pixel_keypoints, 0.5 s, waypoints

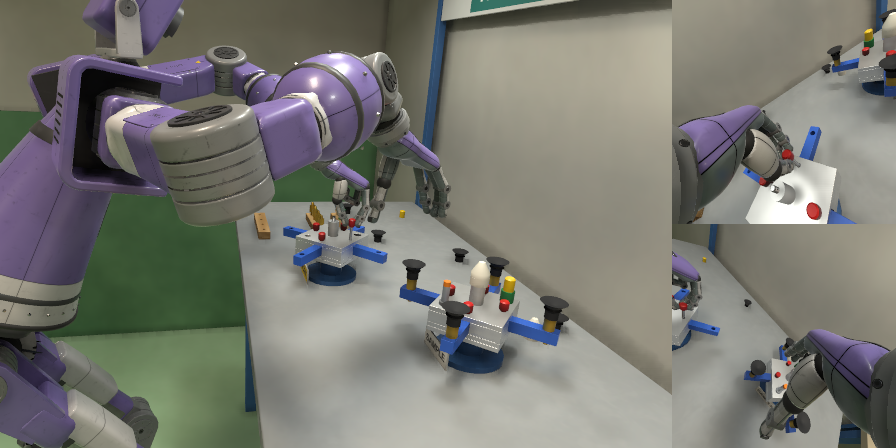R 107 -20 790, -6 95 31, 84 -12 53, 96, tips 15 -12 123, 21 106 124, 4 106 125, -13 107 122. L 33 -8 1089, -2 96 26, -97 4 -22, 5, tips 15 -36 124, 24 -60 125, 7 -52 125, -10 -43 56. Base. Camera 468, 6 -95 -31

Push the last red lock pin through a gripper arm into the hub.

R574368500t500500500r500500500 L515421503509501504517500503t503490497i498510497m500500500r500500500 B500500500
